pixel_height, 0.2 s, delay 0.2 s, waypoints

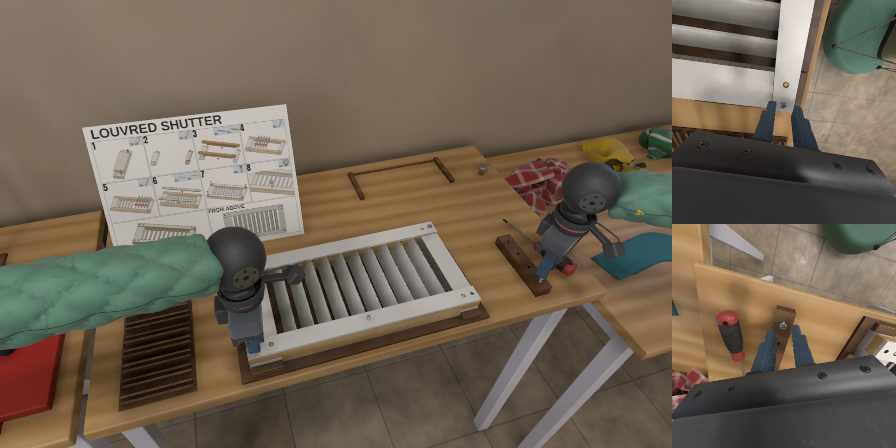R 432 668 559, 0 100 0, -72 -1 -69, 22. L -139 653 386, 0 100 0, 18 0 -98, 23. Base. Camera 736, 0 70 72, 100 -1 0

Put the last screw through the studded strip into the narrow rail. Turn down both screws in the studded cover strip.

R545269061500499500501 L253339077500500500497 B500501500
